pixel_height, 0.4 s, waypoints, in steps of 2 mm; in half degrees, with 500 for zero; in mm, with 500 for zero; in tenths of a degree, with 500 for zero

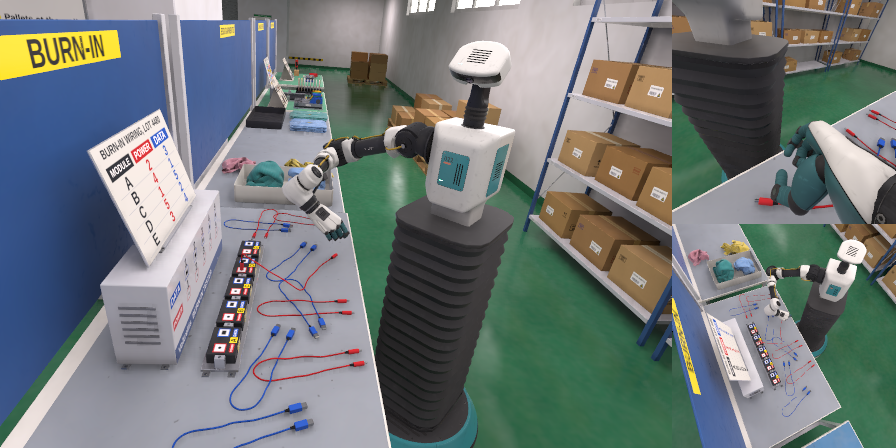R 62 656 1240, 37 85 36, 69 0 -72, 10, tips 17 29 107, 18 65 108, 7 43 74, -10 40 66, -21 39 60. Base. Camera 1619, 3 44 90, 100 -8 0

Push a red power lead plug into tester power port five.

R338234482500500500499t500500500i500500500m500500500r500500500l500500500 B496492512
